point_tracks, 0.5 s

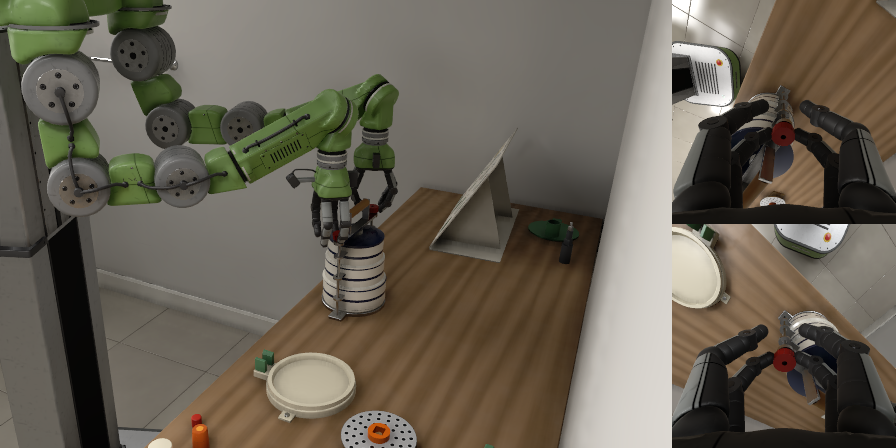R -13 22 1279, -3 92 39, -27 -38 88, 33, tips 18 -25 147, 18 24 146, -18 19 146, -18 -19 146. L 83 -47 1448, -3 92 39, 100 0 6, 33, tips 19 25 147, 18 -25 147, -18 -19 146, -18 18 146. Base. Camera 724, 3 -92 -39
0: (330.4, 178.4, 1.232)
1: (332.2, 238.8, 1.255)
2: (325.4, 228.6, 1.302)
3: (0.018, -0.025, 0.147)
4: (0.018, 0.024, 0.146)
5: (-0.018, 0.019, 0.146)
6: (-0.018, -0.019, 0.146)
10: (373.2, 153.6, 1.401)
11: (382.1, 203.1, 1.449)
12: (359.3, 203.0, 1.446)
13: (0.019, 0.025, 0.147)
14: (0.018, -0.025, 0.147)
15: (-0.018, -0.019, 0.146)
16: (-0.018, 0.018, 0.146)
base: (0.000, 0.000, 0.000)

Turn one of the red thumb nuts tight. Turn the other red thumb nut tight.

0: (334.1, 178.9, 1.226)
1: (341.7, 238.8, 1.253)
2: (323.6, 230.0, 1.292)
3: (0.018, -0.026, 0.147)
4: (0.018, 0.026, 0.146)
5: (-0.018, 0.020, 0.146)
6: (-0.018, -0.020, 0.146)
10: (373.5, 153.7, 1.401)
11: (382.4, 203.2, 1.449)
12: (359.6, 203.1, 1.446)
15: (-0.018, -0.003, 0.140)
16: (-0.018, 0.003, 0.140)
